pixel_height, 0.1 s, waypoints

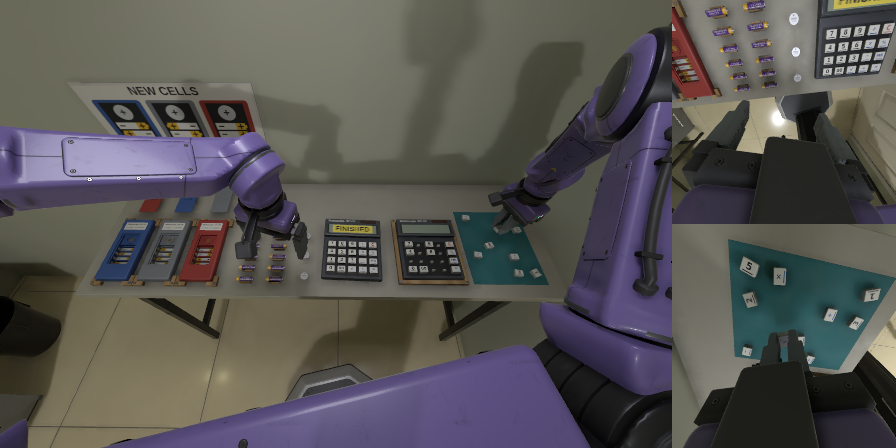R 442 594 397, 0 100 0, 35 0 -94, 15. L -117 468 270, 0 100 0, 95 0 -31, 94. Base. Camera 649, 0 83 56, 100 0 0

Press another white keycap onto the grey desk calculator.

R481236064499507500485 L277243182500499500500 B500500500
